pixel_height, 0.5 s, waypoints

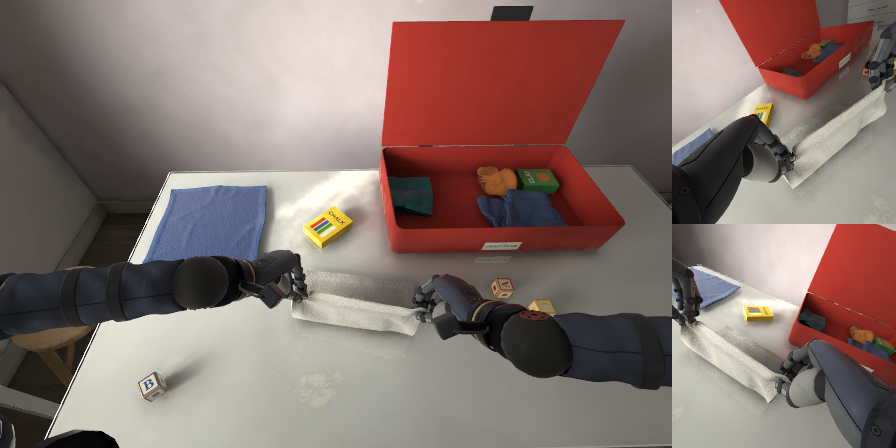R 154 548 250, -33 94 6, -1 -7 100, 0, tips 16 43 122, 21 58 125, 5 55 124, -13 53 122, -27 55 109. L -68 559 296, 32 94 -7, -40 7 -92, 0, tips 13 -37 125, 17 -50 125, 4 -50 127, -13 -47 122, -28 -49 110. Base. Head 8 50. Camera 671, 0 77 64, 100 0 0

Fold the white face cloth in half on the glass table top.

R417341088500502500500t502515493i499487495m500498499r500501500l500501500 L298316081500502500500t505473489i502515494m501510495r500499500l500499500 B500500500
